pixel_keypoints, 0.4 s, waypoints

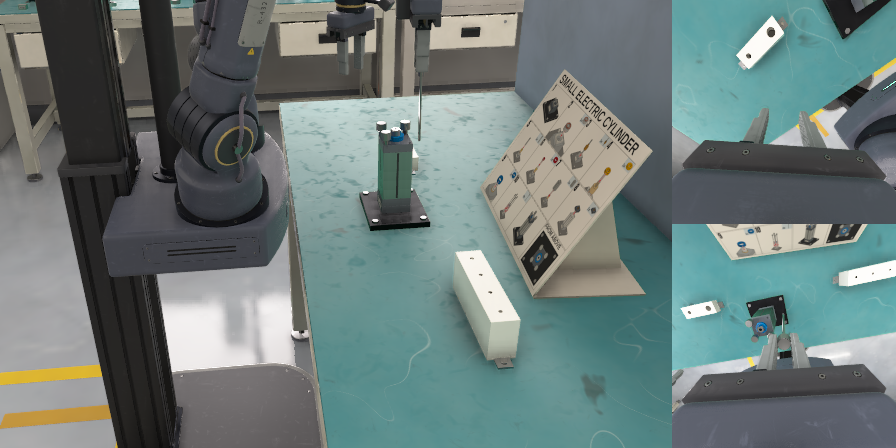R 147 -278 1246, 2 88 48, 0 48 -88, 18. L 33 -346 1584, 1 88 48, -62 38 -68, 43. Base. Camera 680, -1 -88 -48

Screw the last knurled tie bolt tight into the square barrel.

R577151536573251528577255542 L514180500 B500500500
